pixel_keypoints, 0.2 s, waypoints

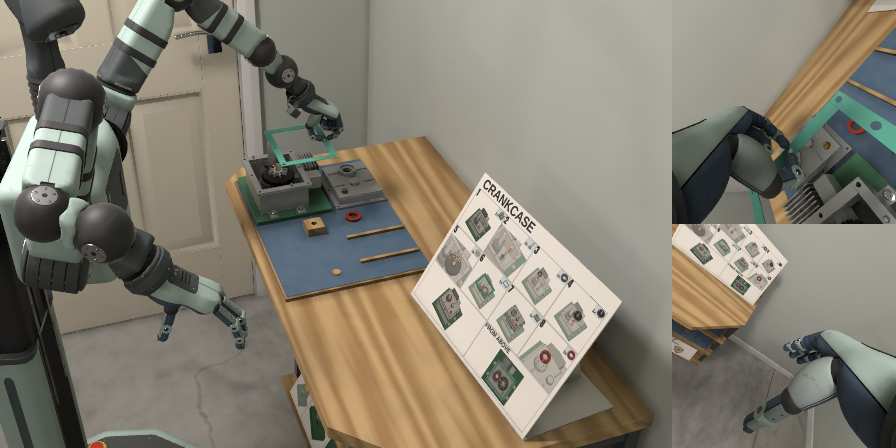R -175 142 1145, 0 81 59, 100 -3 5, 81, tips 13 -10 103, 18 89 104, 3 90 105, -11 90 102. L -24 -187 1976, -3 81 58, -95 16 -27, 4, tips 14 -26 90, 15 -47 92, 5 -38 54, -8 -36 48. Base. Camera 1190, 0 -81 -58

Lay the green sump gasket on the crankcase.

R357553500 L473300516468372515475370514t500497498i501503498m500500500r500500500 B500500500
